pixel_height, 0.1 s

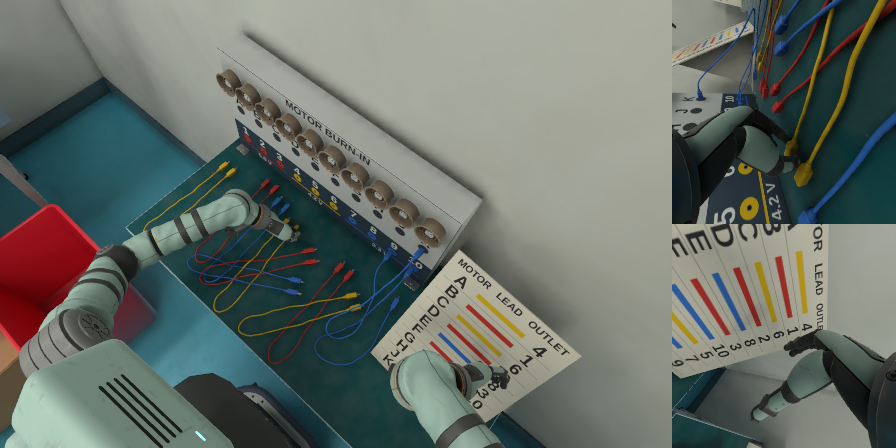R 279 790 66, 35 82 -45, 79 0 62, 81, tips 13 -10 103, 18 89 104, 3 90 105. L -78 1063 518, 34 82 46, -80 0 60, 11, tips 12 -23 104, 13 -57 106, 5 -36 62. Base. Camera 1075, 3 89 45, 100 -4 0

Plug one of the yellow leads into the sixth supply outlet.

R478398285t500500500i500500500 L292230012500500500501t501501501i500500500m500500500
